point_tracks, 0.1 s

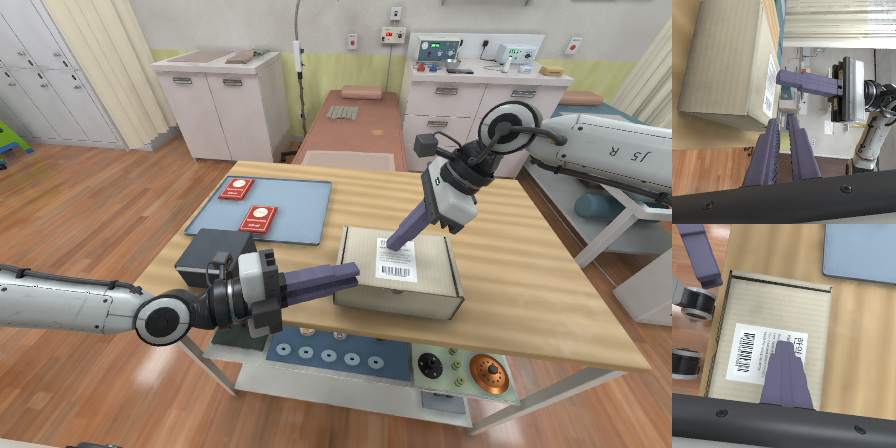R 116 38 491, -42 62 66, 14 -68 72, 0. L 23 85 415, 93 -14 34, 6 -85 -52, 13. Base. Head 11 43. Camera 1268, 0 -73 -68
0: (435.4, 200.7, 0.412)
1: (393.8, 245.8, 0.484)
2: (393.5, 238.4, 0.498)
10: (275.8, 290.6, 0.375)
11: (349.7, 266.8, 0.406)
12: (347.8, 281.5, 0.424)
base: (0.000, 0.000, 0.000)
head: (0.189, 0.751)

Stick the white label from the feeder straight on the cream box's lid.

0: (436.6, 207.5, 0.403)
1: (394.0, 252.5, 0.475)
2: (393.7, 244.8, 0.489)
10: (259.0, 279.7, 0.374)
11: (335.7, 261.1, 0.402)
12: (333.5, 275.4, 0.421)
head: (0.187, 0.751)
